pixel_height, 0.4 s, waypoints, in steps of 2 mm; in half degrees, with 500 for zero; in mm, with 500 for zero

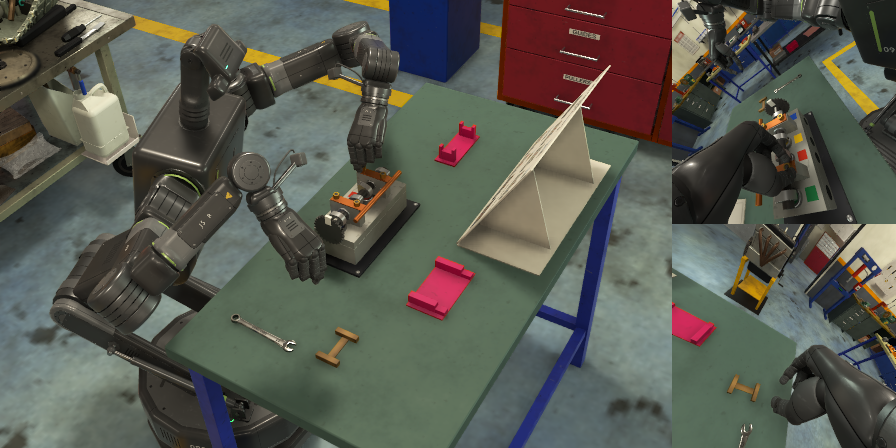R -128 1067 1064, 0 100 0, 73 0 -68, 10, tips 15 29 125, 15 65 126, 6 44 74, -10 40 66, -21 39 59. L -24 1128 1456, -1 100 0, 36 0 93, 1, tips 17 -36 124, 16 -58 125, 7 -45 63, -10 -42 57, -22 -42 52. Camera 2119, -5 67 74, 100 7 0

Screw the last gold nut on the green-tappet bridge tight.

R307272526t500499500i500500500m500500500r500500500l501500499 L361164495499546500499t497489496i501508497m500500499r500499500l501501500
